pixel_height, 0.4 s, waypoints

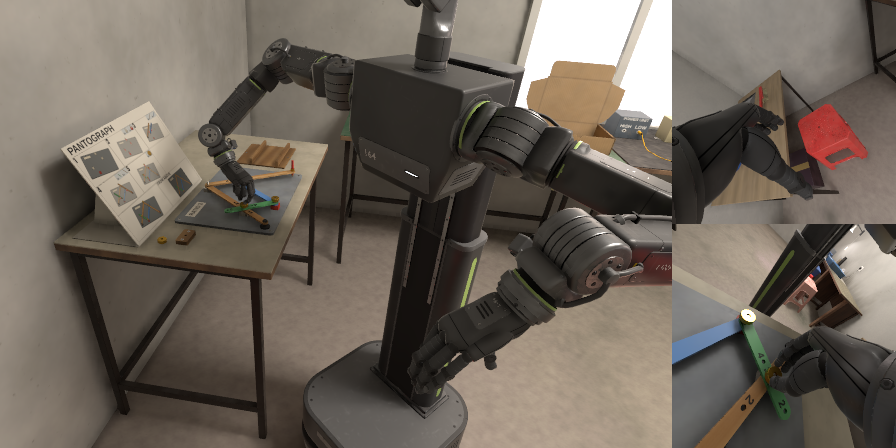R -241 638 1164, -1 100 0, 86 1 -51, 12, tips 13 27 105, 19 52 105, 6 52 105, -8 34 56, -18 33 50. L 169 421 366, 0 100 0, 98 0 19, 81, tips 13 10 103, 18 -89 104, 3 -90 105, -11 -90 102, -24 -88 86. Base. Camera 699, 3 52 85, 100 -6 0

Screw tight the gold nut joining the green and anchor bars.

R243200052501494499500t500500500i501500501m500500500r500501499l500500500 L453367278
